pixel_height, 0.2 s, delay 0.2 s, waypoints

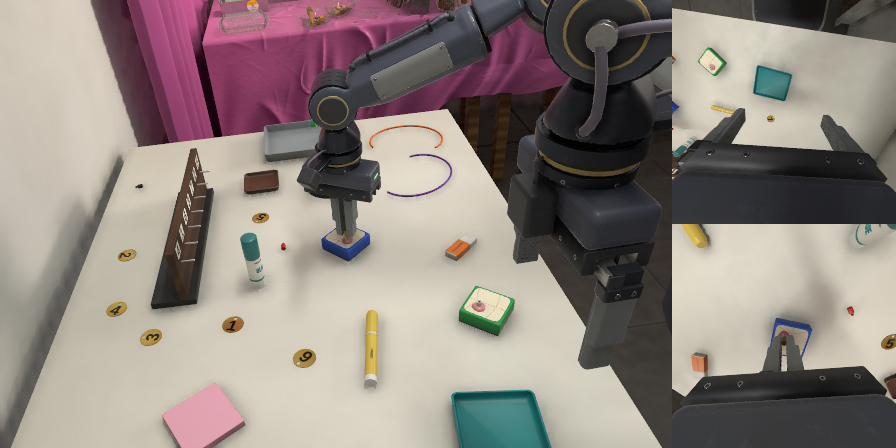R -28 547 728, 1 100 0, -92 1 40, 7. L 152 328 327, 0 100 0, 14 0 -99, 110. Base. Camera 598, -5 59 80, 100 8 0

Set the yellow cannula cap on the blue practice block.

R345226051501625501498 L557294269500500500500 B501500500
